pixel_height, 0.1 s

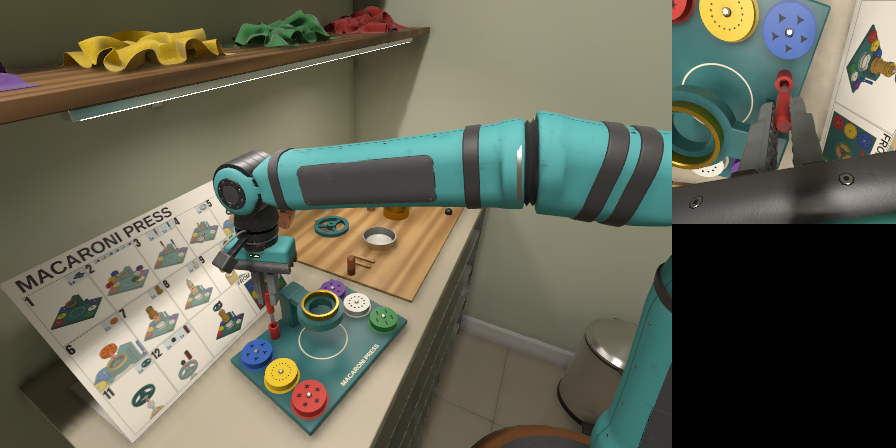R -141 439 466, -1 100 -5, -98 0 19, 12. Camera 559, -2 52 85, 100 4 0

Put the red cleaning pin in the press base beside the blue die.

R269302103500500500488
